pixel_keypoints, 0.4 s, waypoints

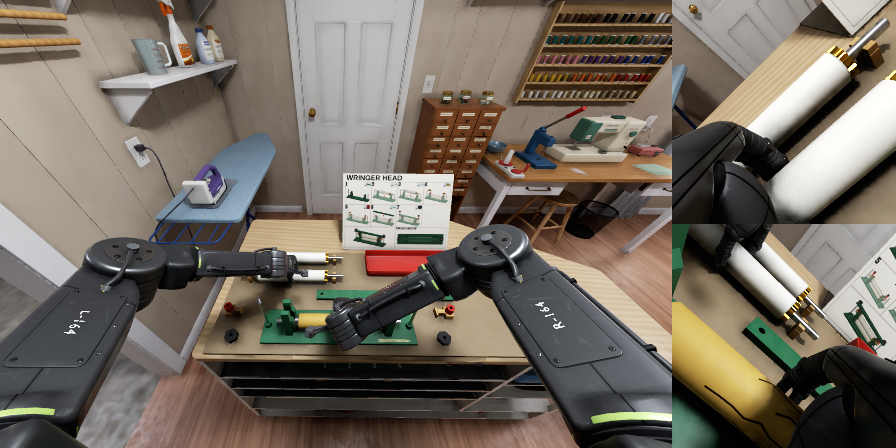R 9 276 638, 0 76 65, 1 -65 76, 52, tips 12 5 105, 20 73 106, 5 67 106, -8 33 55, -18 33 50. L -149 178 774, 0 77 64, -1 64 -77, 32, tips 12 -16 104, 19 -60 105, 5 -60 105, -9 -36 47, -18 -35 43. Base. Camera 671, 0 -76 -65

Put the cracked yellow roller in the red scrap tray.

R503608500502659507502628494t500505500i500495500m501491500r500500500l500500500 L451539498455582506457568491t502476493i499512497m500512496r500501500l500500500 B500500500
